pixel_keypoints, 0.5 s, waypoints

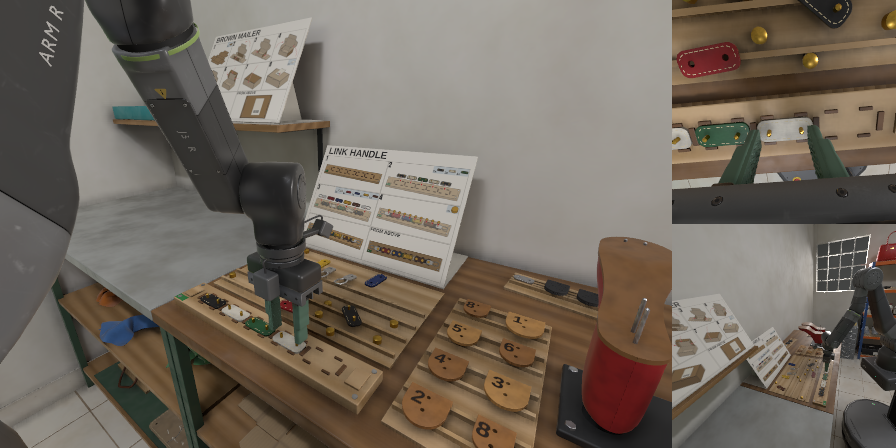R -77 164 517, 1 94 35, 81 20 -56, 46. Base. Camera 381, -1 -94 -35

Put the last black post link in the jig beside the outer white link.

R492518575484601581502630556 B500500500
